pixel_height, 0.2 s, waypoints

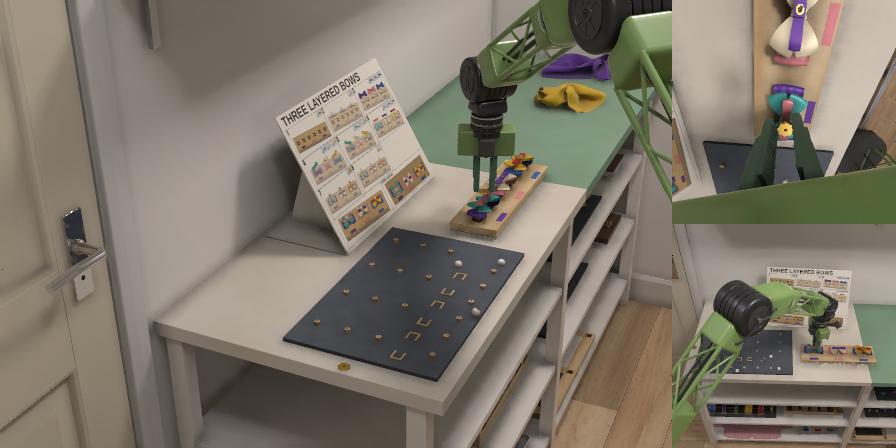R 274 839 1794, 0 100 -2, 99 0 -11, 20. Base. Camera 910, -1 45 89, 100 3 0

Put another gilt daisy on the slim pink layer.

R483194064500500500481 B500500500
